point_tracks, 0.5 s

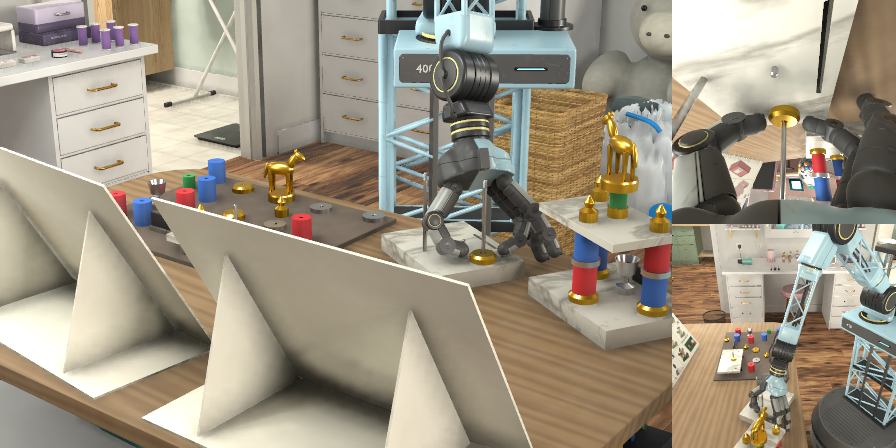R 223 46 1698, 9 99 -14, 99 -7 15, 45, tips 0 -34 158, 30 101 173, 0 34 162, -30 101 173. Camera 659, -2 -94 -34
0: (474.0, 175.8, 1.715)
1: (461.4, 254.9, 1.694)
2: (502.6, 251.9, 1.703)
3: (0.000, -0.034, 0.158)
4: (0.030, 0.101, 0.173)
5: (0.000, 0.034, 0.162)
6: (-0.030, 0.101, 0.173)

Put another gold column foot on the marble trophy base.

0: (473.8, 168.4, 1.711)
1: (459.6, 247.7, 1.690)
2: (504.4, 244.5, 1.700)
3: (0.000, -0.037, 0.159)
4: (0.030, 0.124, 0.157)
5: (0.000, 0.036, 0.161)
6: (-0.030, 0.123, 0.157)
